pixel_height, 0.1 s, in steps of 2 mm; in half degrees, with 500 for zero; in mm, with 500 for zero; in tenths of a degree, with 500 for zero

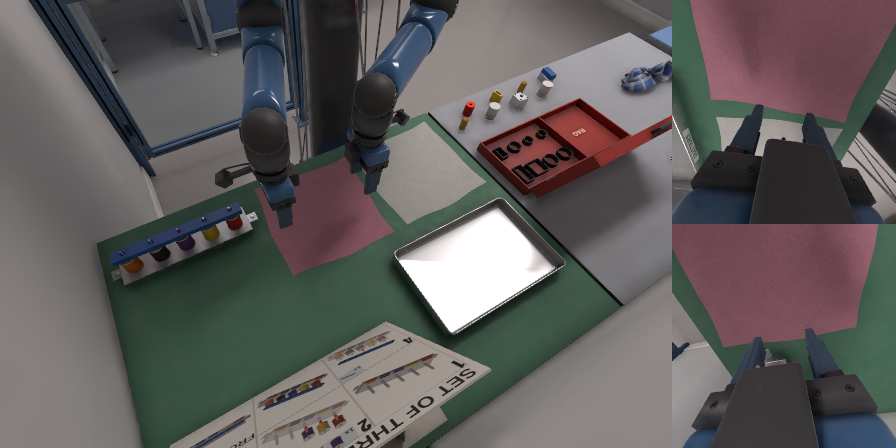R -107 628 427, 0 100 0, 44 0 -90, 58. L 75 628 518, -1 100 -1, -44 0 90, 57. Base. Camera 1530, 2 85 53, 100 -2 0

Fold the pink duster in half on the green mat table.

R279210449 L362178449 B500500500
